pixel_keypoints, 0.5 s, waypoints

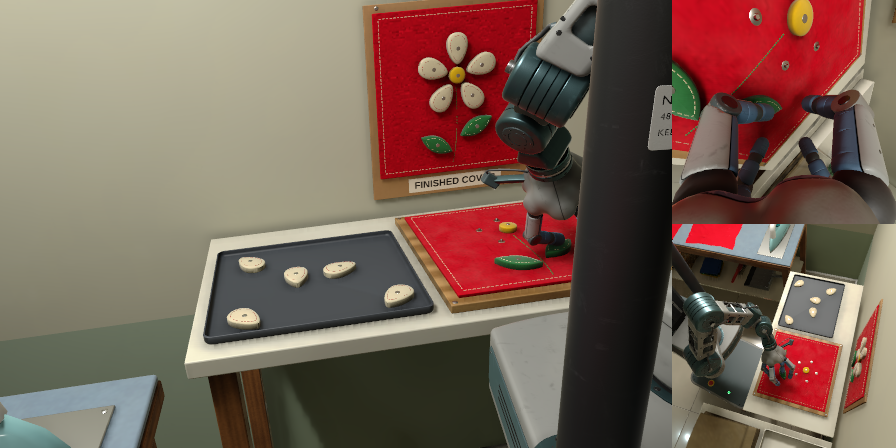R 383 4 866, 51 54 67, 80 -59 -13, 56, tips 0 -30 153, 44 0 158, 0 45 157, -45 0 157. Camera 409, -8 -92 -38

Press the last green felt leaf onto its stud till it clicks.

R717420491702526494773449485t500446502i506500500m500506500r494500500
